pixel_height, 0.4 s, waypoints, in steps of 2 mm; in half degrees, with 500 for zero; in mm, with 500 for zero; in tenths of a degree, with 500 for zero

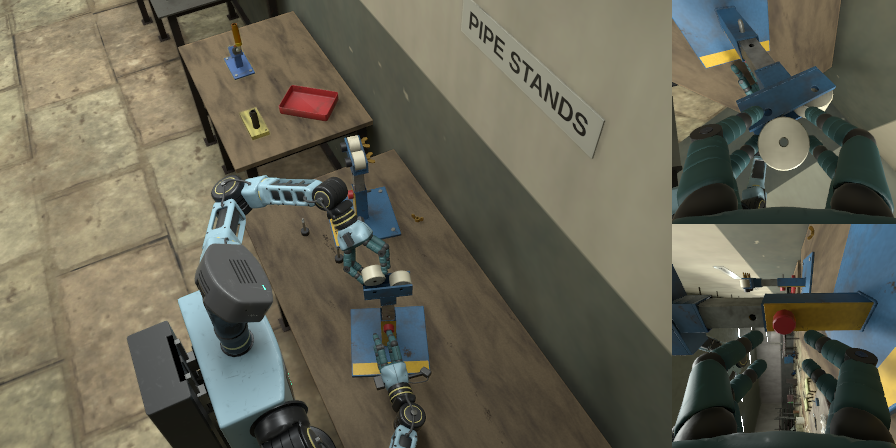R 0 1492 817, -24 1 97, 0 100 -1, 41, tips 18 -29 131, 19 28 131, -19 29 131, -19 -28 131. L -13 1287 902, 44 69 -57, 86 -50 5, 43, tips 18 29 131, 19 -29 131, -19 -31 131, -19 31 131. Base. Camera 2375, -6 77 63, 100 8 0

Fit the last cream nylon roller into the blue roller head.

R383341442500500500499t500500500i500500500m500500500r500500500 L374272543499500500507t500500500i500494501m500540484r500460484 B500500500
